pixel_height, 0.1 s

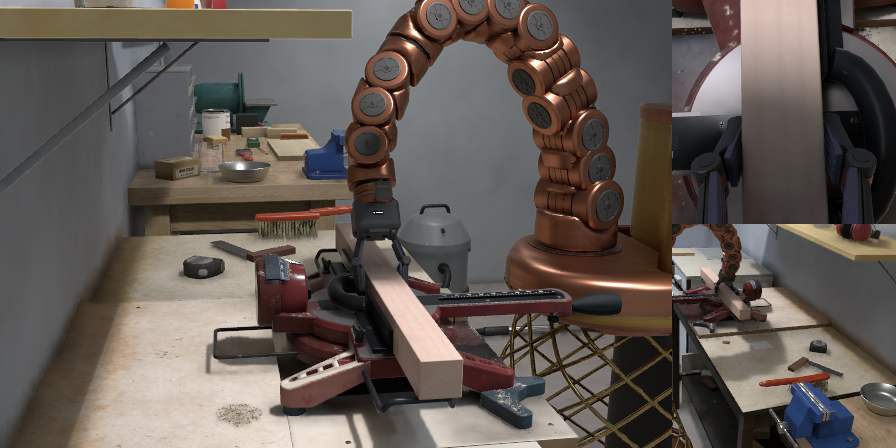R 72 373 1132, 8 82 -57, -99 -1 -15, 53. Camera 500, 0 24 97, 100 0 0

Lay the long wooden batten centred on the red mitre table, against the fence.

R381284127500500500513
